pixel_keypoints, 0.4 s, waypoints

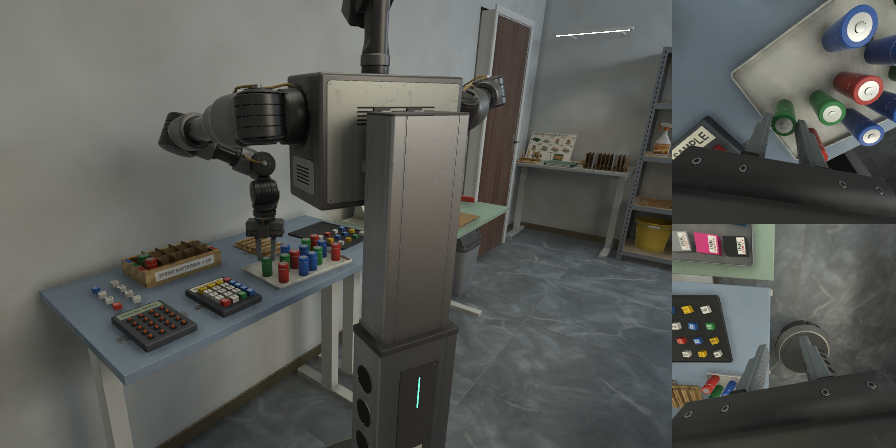R 280 -117 1487, -1 96 29, 91 13 -38, 42. L -219 103 1278, -1 95 30, 100 2 -1, 32. Base. Camera 545, 1 -96 -30

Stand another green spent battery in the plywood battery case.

R577402500567450500583452500 L428474490436529491423529491 B500500500
